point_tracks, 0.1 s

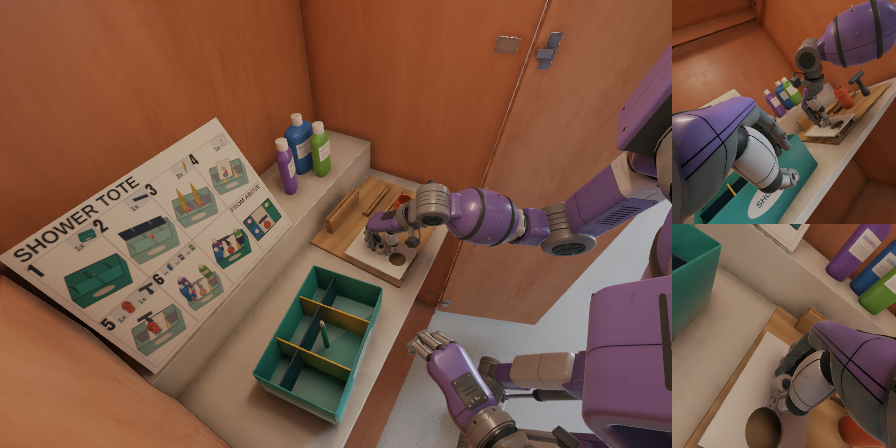R 116 64 816, 7 67 73, -83 -37 42, 22, tips 15 27 125, 22 63 126, 4 65 125, -13 65 122. L 167 230 547, -18 16 97, 37 93 -8, 26, tips 15 -27 124, 21 -68 125, 4 -67 125, -13 -67 122. Base. Camera 697, -7 -67 -74
0: (381.0, 215.5, 0.728)
1: (386.4, 250.6, 0.808)
2: (372.2, 244.1, 0.825)
3: (0.015, 0.027, 0.125)
4: (0.022, 0.063, 0.126)
5: (0.004, 0.065, 0.125)
6: (-0.013, 0.065, 0.122)
10: (472.0, 375.9, 0.431)
11: (435.5, 366.8, 0.546)
12: (425.2, 341.7, 0.549)
13: (0.015, -0.027, 0.124)
14: (0.021, -0.068, 0.125)
15: (0.004, -0.067, 0.125)
16: (-0.013, -0.067, 0.122)
base: (0.000, 0.000, 0.000)

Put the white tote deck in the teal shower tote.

0: (381.0, 215.6, 0.729)
1: (383.7, 249.4, 0.811)
2: (374.9, 245.4, 0.822)
3: (0.015, 0.029, 0.124)
4: (0.021, 0.060, 0.126)
5: (0.004, 0.061, 0.125)
6: (-0.013, 0.059, 0.122)
10: (472.0, 375.9, 0.431)
11: (435.5, 366.9, 0.546)
12: (425.2, 341.6, 0.549)
13: (0.015, -0.026, 0.124)
15: (0.004, -0.068, 0.125)
